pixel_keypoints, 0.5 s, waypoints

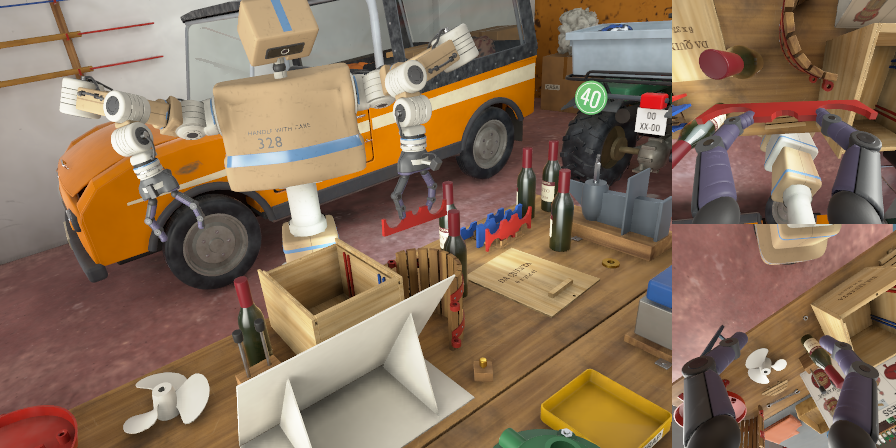R -373 14 1143, 35 86 37, 94 -30 -17, 86, tips 0 -51 146, 0 51 147. L 195 -37 1154, 9 93 35, -83 27 -49, 67, tips 0 43 146, 0 -40 146. Base. Camera 730, -14 -90 -42

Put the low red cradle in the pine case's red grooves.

R322441500326518501366496500t500500500i500500500 L576404500567482503589470497t500483498i500526495 B540403457
